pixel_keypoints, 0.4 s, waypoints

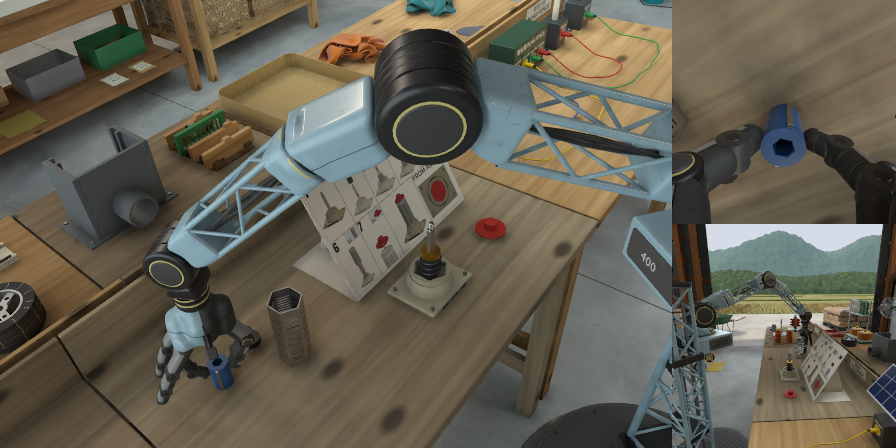R -218 258 1080, 9 76 64, -94 29 -20, 34, tips 0 -30 175, 30 106 171, 0 27 178, -30 102 173. Base. Camera 927, -9 -76 -64

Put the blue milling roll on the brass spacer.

R363634489390693488368703491t500523492i500497502m500465485r500494502 B500500500
